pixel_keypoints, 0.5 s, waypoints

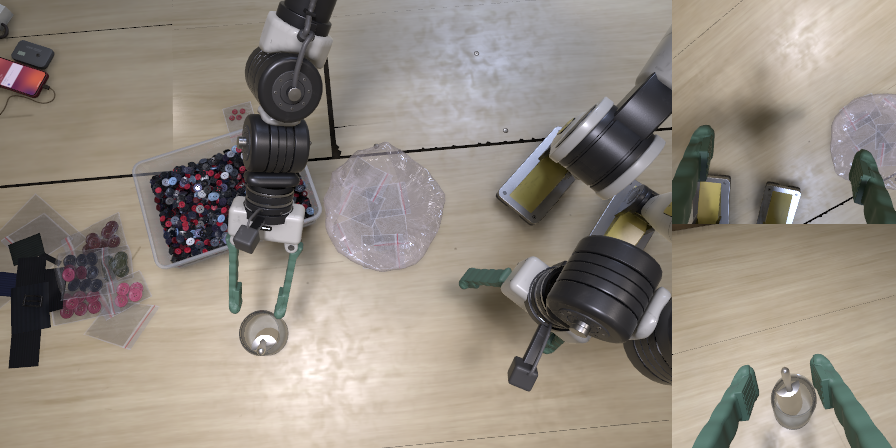R -117 118 729, -15 89 44, -99 -14 -7, 50. L 244 120 679, 1 25 97, -77 -62 17, 124. Camera 1021, -1 -25 -97

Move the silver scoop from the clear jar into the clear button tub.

R433522564 L691620577622584563701677565
